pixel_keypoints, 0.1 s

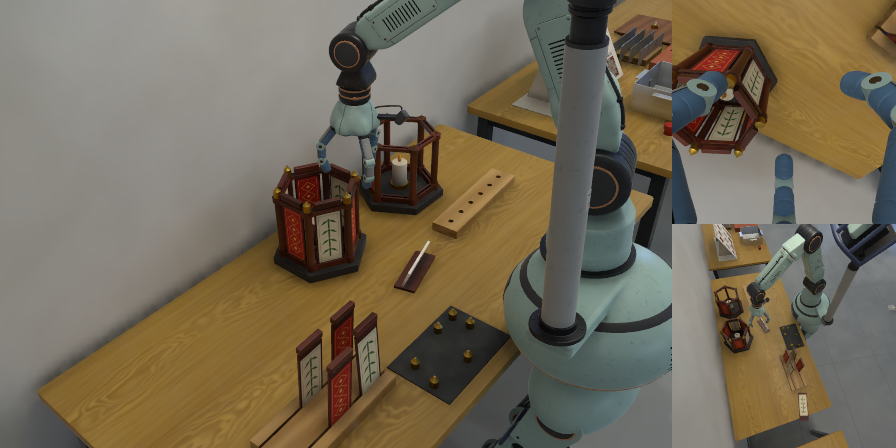R 38 -113 1403, 2 81 59, -61 48 -63, 96, tips 0 -56 147, 48 28 147, -48 28 147. Base. Camera 1069, -4 -81 -59

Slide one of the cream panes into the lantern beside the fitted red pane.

R513349484526410487499452480t500500500i500500500m500500500
